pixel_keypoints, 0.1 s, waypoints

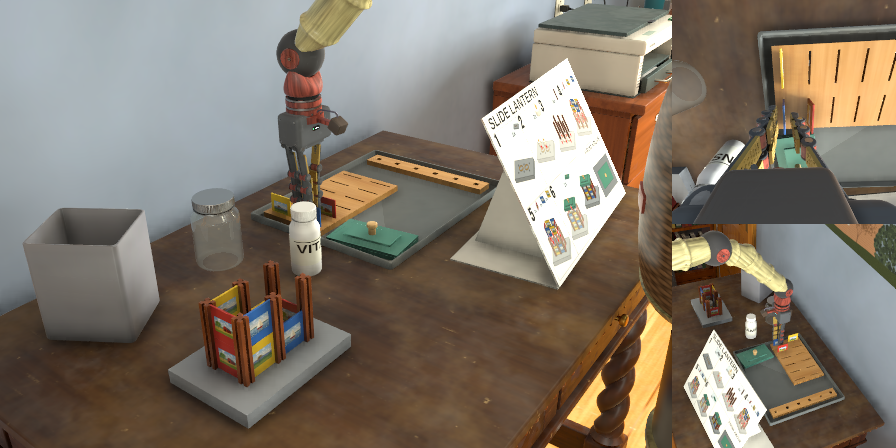R -50 -41 1341, 4 90 44, 63 -37 69, 20. Base. Camera 629, -3 -89 -45

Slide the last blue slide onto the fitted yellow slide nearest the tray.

R469375500469468505477462495 B500499500
